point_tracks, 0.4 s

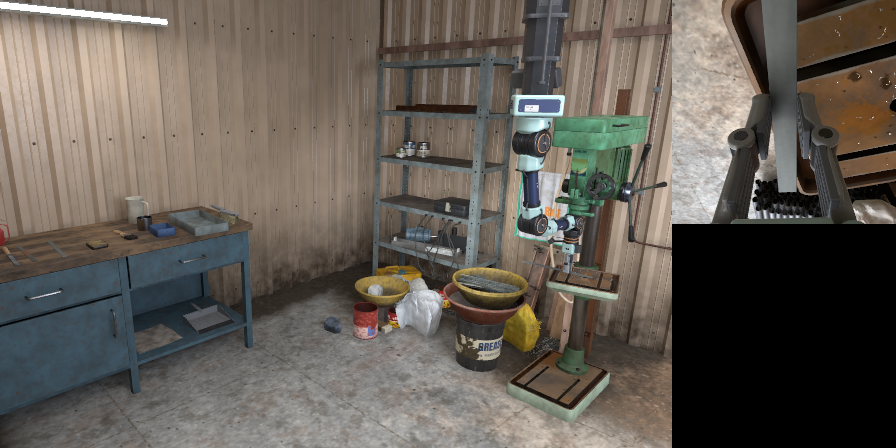R 1107 215 2350, 1 97 26, 72 -18 67, 20. Base. Camera 874, 0 -97 -26
0: (569.3, 244.0, 2.319)
1: (564.9, 269.0, 2.337)
2: (568.2, 267.0, 2.363)
base: (0.000, 0.000, 0.000)

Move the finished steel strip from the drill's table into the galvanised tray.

0: (551.2, 231.4, 2.377)
1: (547.0, 255.3, 2.402)
2: (549.6, 254.6, 2.413)
